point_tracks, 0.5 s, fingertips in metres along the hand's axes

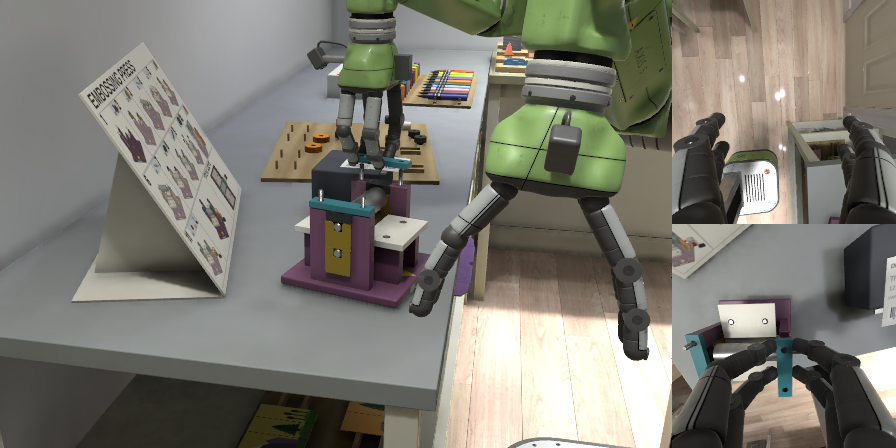R 46 -92 1008, 1 93 36, 44 -33 84, 14, tips 18 -14 146, 18 16 147, -18 16 148, -18 -15 147. L 138 65 549, -13 98 16, -96 -17 24, 126, tips 18 74 147, 18 -74 147, -18 -74 147, -18 74 147. Base. Camera 1229, 0 -93 -36
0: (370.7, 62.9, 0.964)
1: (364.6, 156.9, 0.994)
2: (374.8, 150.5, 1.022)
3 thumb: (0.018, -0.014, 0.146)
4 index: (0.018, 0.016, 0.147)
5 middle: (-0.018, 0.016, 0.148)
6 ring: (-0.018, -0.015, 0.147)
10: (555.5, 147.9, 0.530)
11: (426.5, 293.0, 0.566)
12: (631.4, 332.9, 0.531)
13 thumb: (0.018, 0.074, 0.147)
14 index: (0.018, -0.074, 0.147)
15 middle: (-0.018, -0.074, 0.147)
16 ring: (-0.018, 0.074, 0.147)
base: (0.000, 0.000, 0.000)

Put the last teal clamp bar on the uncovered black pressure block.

0: (370.3, 79.0, 0.972)
1: (366.3, 170.5, 1.006)
2: (372.4, 166.4, 1.024)
3 thumb: (0.018, -0.009, 0.144)
4 index: (0.018, 0.008, 0.145)
5 middle: (-0.018, 0.010, 0.146)
6 ring: (-0.018, -0.008, 0.145)
10: (555.9, 147.9, 0.529)
11: (426.8, 293.0, 0.566)
12: (631.7, 332.9, 0.531)
base: (0.000, 0.000, -0.001)
